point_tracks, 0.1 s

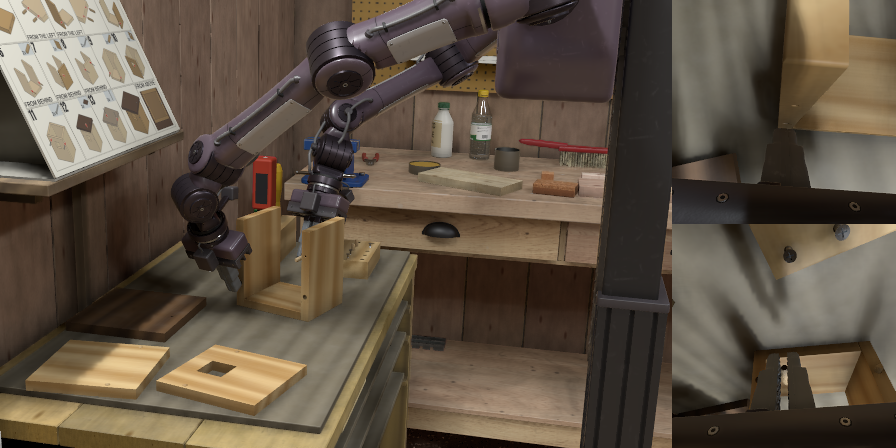R -59 57 1788, -25 95 -16, 86 15 -49, 6. L -186 107 1650, 23 73 65, 86 15 -49, 0. Base. Camera 595, 2 -97 -26
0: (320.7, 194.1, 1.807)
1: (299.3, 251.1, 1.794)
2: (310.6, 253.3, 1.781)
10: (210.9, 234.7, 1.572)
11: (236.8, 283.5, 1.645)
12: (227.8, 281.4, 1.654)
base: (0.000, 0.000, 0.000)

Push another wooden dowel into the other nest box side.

0: (317.7, 194.5, 1.809)
1: (297.6, 251.7, 1.794)
2: (306.3, 253.4, 1.785)
10: (210.8, 234.9, 1.572)
11: (236.7, 283.7, 1.645)
12: (227.8, 281.6, 1.655)
